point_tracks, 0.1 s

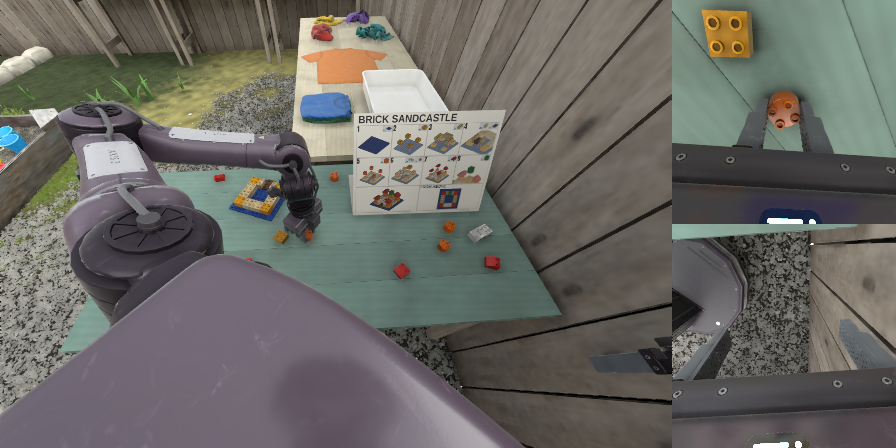R 439 194 320, 0 57 82, 100 -8 6, 110. L -87 30 679, 0 56 83, 54 -69 47, 30. Base. Head 39 55. Camera 597, 0 -57 -82
0: (779.4, 350.4, 0.221)
1: (599.6, 363.6, 0.316)
2: (683.2, 353.4, 0.324)
10: (301.5, 208.4, 0.580)
11: (311.3, 227.0, 0.691)
12: (301.3, 238.9, 0.667)
base: (0.000, 0.000, 0.000)
head: (0.684, 0.967)

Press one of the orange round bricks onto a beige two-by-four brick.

0: (779.5, 350.4, 0.221)
1: (599.7, 363.7, 0.317)
2: (683.3, 353.4, 0.324)
10: (300.3, 205.7, 0.572)
11: (307.5, 228.4, 0.676)
12: (303.5, 233.1, 0.666)
head: (0.682, 0.967)
